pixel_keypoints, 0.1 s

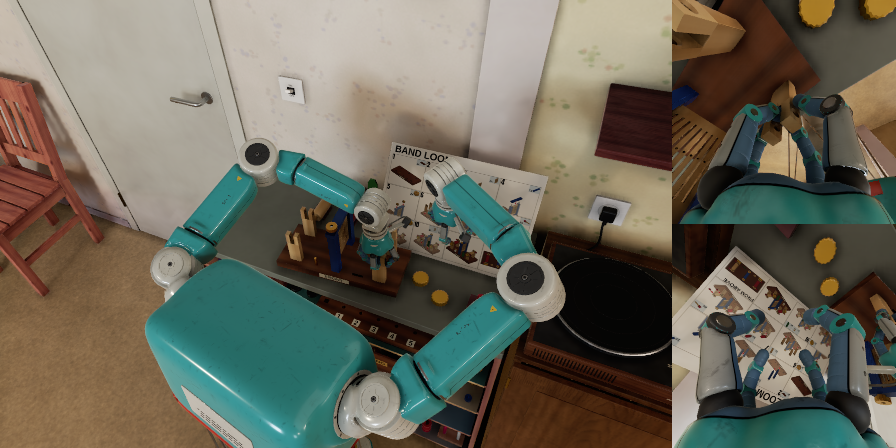R 283 6 1188, 28 46 84, -83 -33 45, 58, tips 0 -36 123, 36 0 123, 0 36 123, -36 0 123. L 113 100 1309, 13 65 75, 94 16 -30, 33, tips 0 22 123, 3 0 118, 0 -25 123, -8 0 117. Base. Camera 1125, -8 -69 -72

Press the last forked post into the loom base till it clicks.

R612465501631510502603495499t500500500i500500500m500500500r500500500 L538513501553559500531552502t500503500i503500500m500497500r497500500 B500500500
